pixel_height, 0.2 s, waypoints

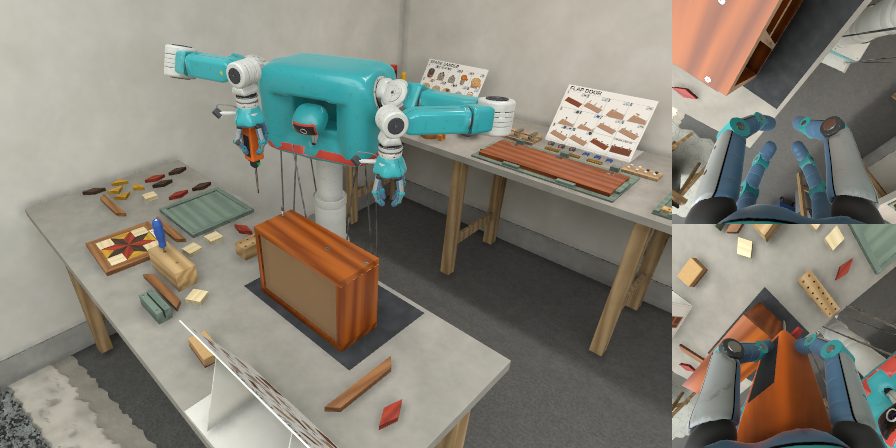R -245 530 1277, 0 100 2, 72 -1 69, 35, tips 0 -23 122, 24 0 122, 0 25 123, -24 0 122. L 130 613 1118, 1 100 -1, -58 1 81, 30, tips 0 22 123, 22 0 123, 0 -22 123, -22 0 123. Base. Camera 967, -1 52 85, 100 2 0

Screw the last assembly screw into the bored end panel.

R269150434499479500485t500533477i456499462m500454461r545499461 L389198355500500500501i500500500m500500500r500500500
